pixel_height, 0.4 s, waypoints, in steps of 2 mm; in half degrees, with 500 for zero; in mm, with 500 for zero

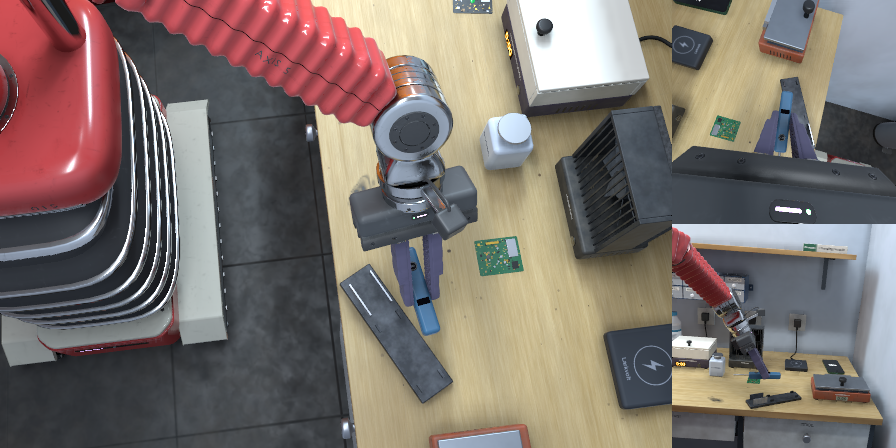R 103 830 152, 13 87 -47, -96 0 -26, 21. Camera 1718, 0 96 27, 100 0 0

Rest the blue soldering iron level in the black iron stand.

R413346434500470499479
